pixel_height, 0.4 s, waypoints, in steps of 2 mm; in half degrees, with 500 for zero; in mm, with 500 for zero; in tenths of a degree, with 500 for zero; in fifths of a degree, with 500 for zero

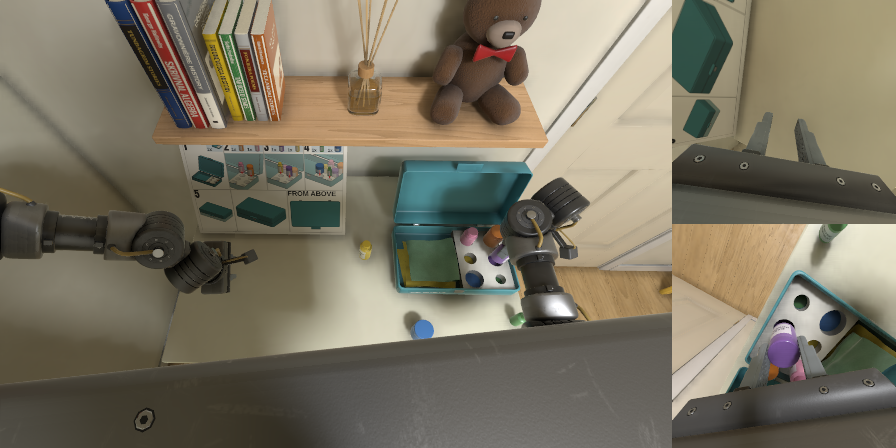R 432 722 342, 0 100 0, -73 0 -69, 37. L -259 733 295, 0 93 37, 3 37 -93, 32. Base. Head -6 60. Camera 1619, 0 87 50, 100 0 0

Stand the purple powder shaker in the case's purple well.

R505249443500500500492 L230266443 B500500500
